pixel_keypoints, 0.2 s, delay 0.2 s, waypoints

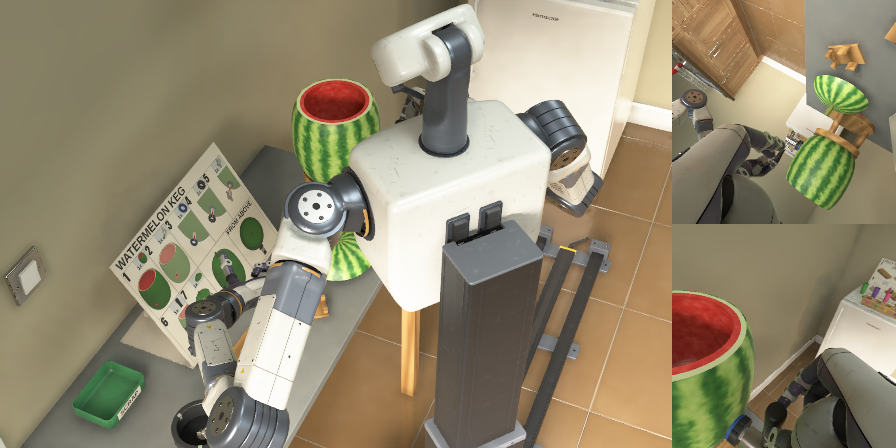R 151 -226 2068, -37 56 74, 10 -77 64, 8, tips 16 31 124, 15 62 125, 7 45 63, -10 43 56, -22 42 51. L -166 79 1806, -12 -69 71, -90 -23 -37, 96, tips 15 12 123, 24 -106 124, 6 -106 125, -10 -41 65, -22 -39 60. Base. Camera 1593, -5 -71 -70

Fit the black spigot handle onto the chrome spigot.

R588301503565358504565350502t502516495i502486495m500500500r500499500l501500500 L419626500388548500442567500t500500500i500500500m500500500r500500499l500500500 B501499500
